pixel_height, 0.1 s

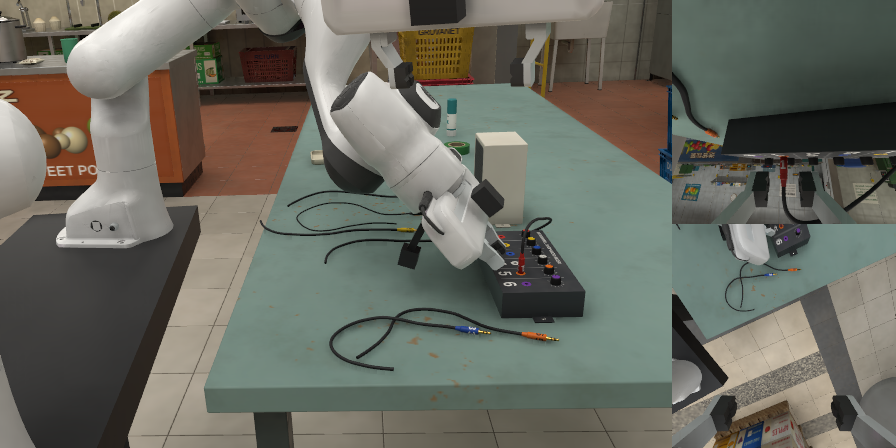R 91 71 496, 10 99 9, 90 -5 -44, 80. L 193 344 763, 65 74 -19, 28 0 96, 24. Camera 407, -1 36 93, 100 4 0

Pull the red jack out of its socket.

R458069336 L505257056500500500500
